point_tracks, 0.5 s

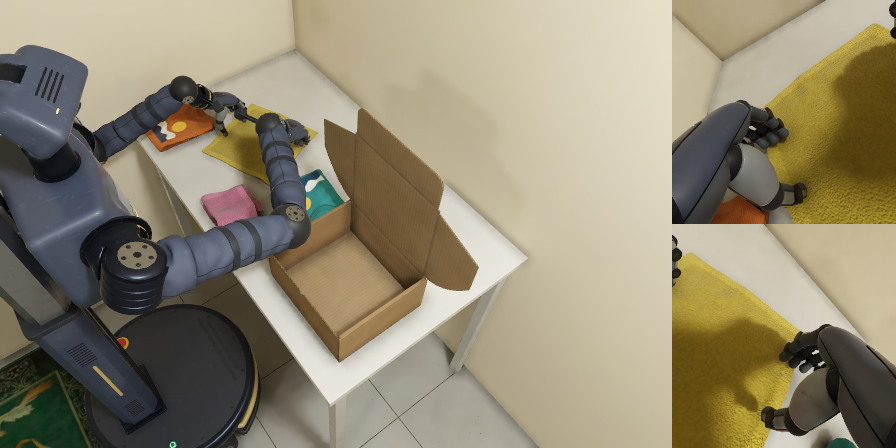R -140 -215 1534, -8 53 85, 46 -73 50, 58, tips 15 10 124, 21 83 125, 4 83 125, -12 84 122, -27 86 109. L -304 -295 1608, 10 61 78, -61 66 -44, 58, tips 15 -10 124, 21 -83 125, 4 -84 125, -12 -84 122, -28 -86 110. Base. Camera 1933, 0 -59 -81
0: (285.9, 118.2, 1.432)
1: (278.7, 156.5, 1.514)
2: (292.6, 138.3, 1.553)
3: (0.015, 0.010, 0.124)
4: (0.021, 0.083, 0.125)
5: (0.004, 0.083, 0.125)
6: (-0.012, 0.084, 0.122)
7: (-0.027, 0.086, 0.109)
10: (222.2, 91.7, 1.514)
11: (223.7, 131.8, 1.590)
12: (241.9, 116.5, 1.625)
13: (0.015, -0.010, 0.124)
14: (0.021, -0.083, 0.125)
15: (0.004, -0.084, 0.125)
16: (-0.012, -0.084, 0.122)
17: (-0.028, -0.086, 0.110)
base: (0.000, 0.000, 0.000)

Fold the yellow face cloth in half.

0: (286.4, 124.4, 1.452)
1: (279.3, 161.8, 1.535)
2: (293.1, 143.6, 1.574)
10: (222.9, 94.5, 1.522)
11: (224.4, 134.2, 1.599)
12: (242.5, 119.0, 1.633)
14: (0.021, -0.084, 0.125)
17: (-0.028, -0.085, 0.110)
